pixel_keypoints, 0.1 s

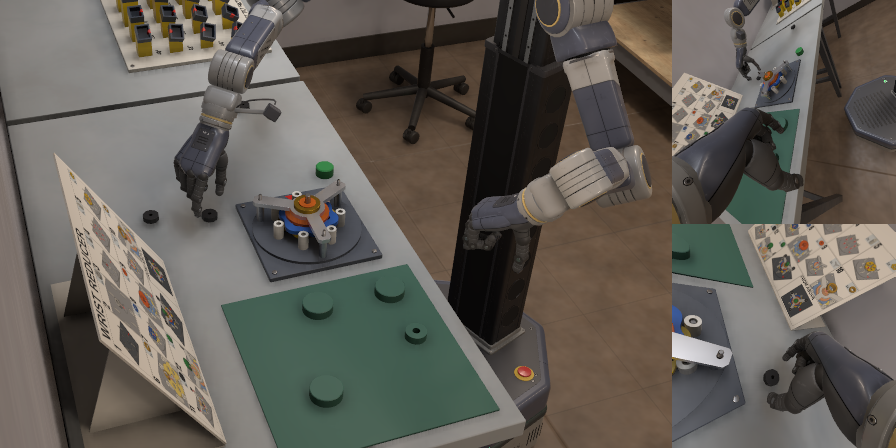R -232 -44 1769, -4 78 63, -45 55 -70, 37, tips 15 11 124, 15 82 126, 6 44 74, -10 40 66, -22 39 60. L 249 47 1542, -4 78 63, 82 39 -42, 50, tips 15 -2 125, 15 -90 125, 6 -44 74, -10 -41 66, -21 -39 60. Base. Camera 1125, 4 -78 -63

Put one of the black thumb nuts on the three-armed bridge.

R370387503380457502365479504t500505500i500496500m500500500r500500500l500500500 L666452500675556499634528501t500500500i500500500m500500500l500500499 B500500500
